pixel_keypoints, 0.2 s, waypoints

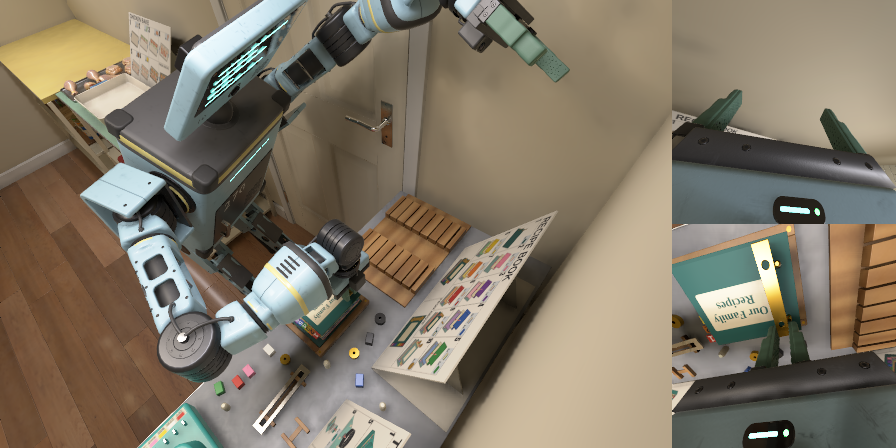R 32 165 822, 11 63 77, 67 -62 41, 15. L 255 -198 415, 49 82 -31, -69 14 -71, 110. Base. Camera 811, -12 -63 -77

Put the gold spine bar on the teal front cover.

R511558506512602510518593502 L646167500 B500500500
